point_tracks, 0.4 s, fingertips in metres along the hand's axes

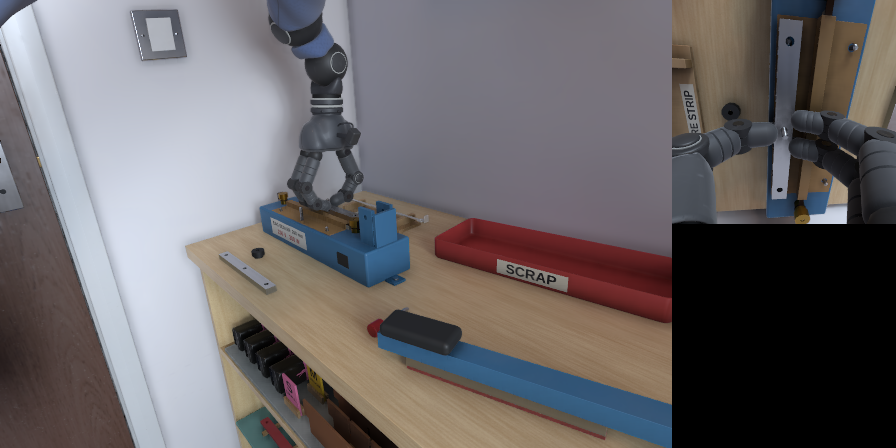R -15 -34 867, 1 96 29, -81 18 -55, 11, tips 0 -18 159, 15 16 161, -15 16 161. Camera 339, -10 -93 -35
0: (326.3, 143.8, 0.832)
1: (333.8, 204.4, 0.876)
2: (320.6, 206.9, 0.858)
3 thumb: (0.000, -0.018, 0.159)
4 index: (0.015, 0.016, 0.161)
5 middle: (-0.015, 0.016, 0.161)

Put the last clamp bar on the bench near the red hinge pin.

0: (320.1, 137.7, 0.821)
1: (330.6, 198.1, 0.867)
2: (322.1, 200.6, 0.857)
3 thumb: (0.000, -0.012, 0.156)
4 index: (0.015, 0.011, 0.158)
5 middle: (-0.015, 0.011, 0.159)
